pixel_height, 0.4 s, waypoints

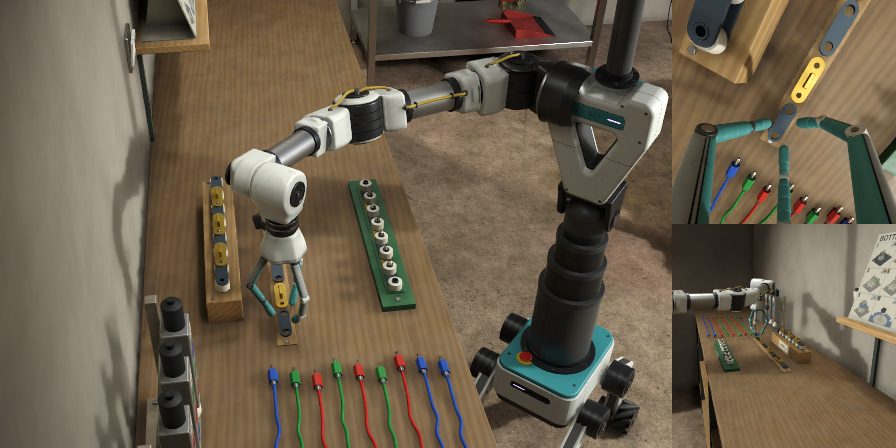R -97 1136 1194, 0 100 0, 99 0 14, 42, tips 0 -27 199, 24 14 200, -24 13 200. Base. Camera 1185, 0 61 79, 100 0 0

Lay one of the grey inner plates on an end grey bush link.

R287320019500500500499i500500500m500500500 B500500500
